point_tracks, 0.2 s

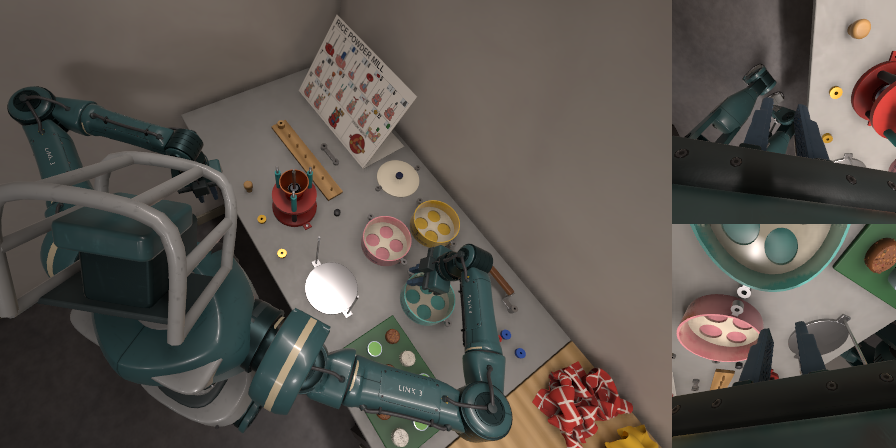R 208 141 944, -45 29 84, -26 86 -44, 26. L -340 -74 933, -9 42 90, 95 -24 21, 25. Base. Camera 1020, 9 -43 -90
0: (444.2, 267.1, 0.843)
1: (413.8, 267.6, 0.954)
2: (411.0, 283.4, 0.934)
10: (194.9, 169.7, 0.825)
11: (215.7, 193.1, 0.937)
12: (198.4, 197.0, 0.928)
base: (0.000, 0.000, 0.000)

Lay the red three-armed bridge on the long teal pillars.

0: (458.0, 281.6, 0.840)
1: (429.2, 281.7, 0.954)
2: (426.5, 297.8, 0.934)
10: (194.9, 169.8, 0.825)
11: (215.7, 193.1, 0.937)
12: (198.4, 197.0, 0.928)
